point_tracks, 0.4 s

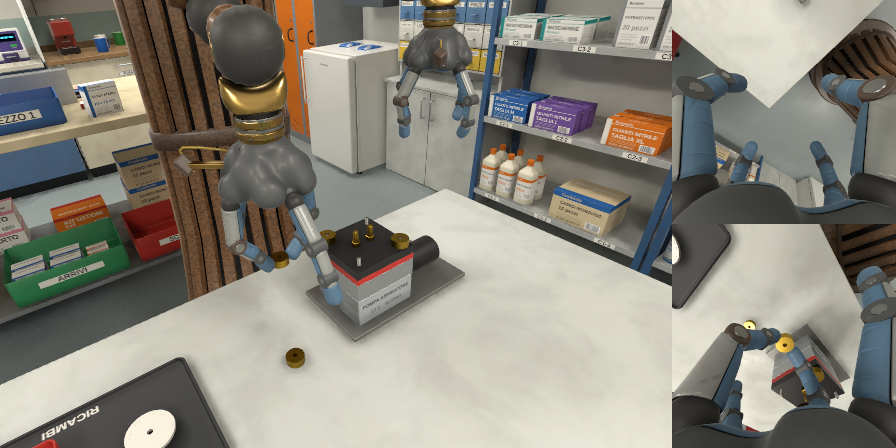R -83 45 592, 5 85 53, 76 -37 53, 22, tips 0 -20 179, 123 0 173, 0 21 179, -123 0 174. L 203 -218 854, 6 85 52, -81 34 -47, 137, tips 0 78 179, 78 0 179, 0 -78 179, -77 0 179. Camera 472, -5 -85 -52
0: (267.0, 179.3, 0.529)
1: (266.1, 259.7, 0.581)
2: (290.1, 247.8, 0.603)
3: (0.000, -0.020, 0.179)
4: (0.123, 0.000, 0.173)
5: (0.000, 0.021, 0.179)
6: (-0.123, 0.000, 0.174)
10: (435.4, 59.2, 0.792)
11: (404.2, 128.2, 0.817)
12: (456.2, 111.6, 0.891)
13: (0.000, 0.078, 0.179)
14: (0.078, 0.000, 0.179)
15: (0.000, -0.078, 0.179)
16: (-0.077, 0.000, 0.179)

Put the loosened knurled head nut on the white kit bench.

0: (254.5, 237.6, 0.556)
1: (259.2, 306.7, 0.613)
2: (274.5, 299.0, 0.625)
3: (0.000, -0.013, 0.175)
4: (0.119, 0.000, 0.175)
5: (0.000, 0.009, 0.173)
6: (-0.117, 0.000, 0.176)
10: (435.6, 59.2, 0.791)
11: (404.3, 128.1, 0.817)
12: (456.3, 111.6, 0.891)
13: (0.000, 0.079, 0.179)
